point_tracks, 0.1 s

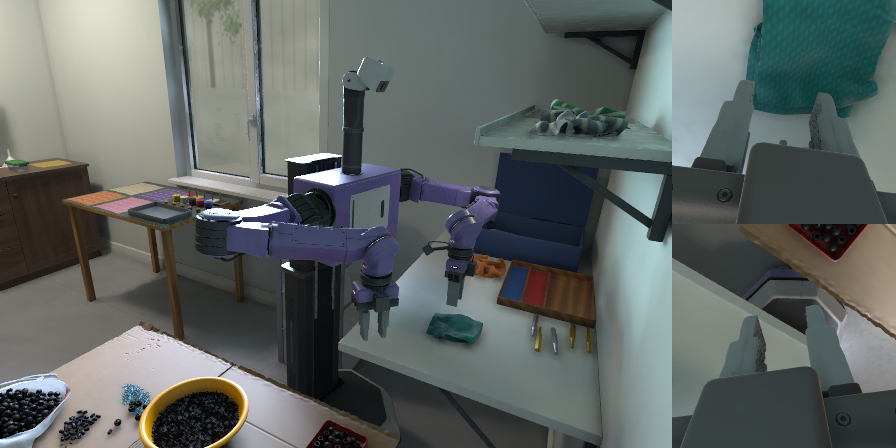R 85 247 935, -1 94 33, -96 7 -26, 33. L 334 208 1148, -3 96 26, -49 21 -84, 44. Base. Camera 651, 2 -94 -33
0: (374.5, 283.8, 0.895)
1: (382.9, 329.0, 0.942)
2: (361.2, 332.3, 0.928)
10: (458.5, 256.7, 1.117)
11: (450.7, 301.1, 1.121)
12: (456.3, 292.8, 1.175)
base: (0.000, 0.000, 0.000)

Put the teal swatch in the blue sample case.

0: (374.3, 283.9, 0.895)
1: (382.7, 329.1, 0.942)
2: (360.9, 332.4, 0.928)
10: (465.3, 267.6, 1.138)
11: (458.2, 311.7, 1.135)
12: (463.3, 304.2, 1.190)
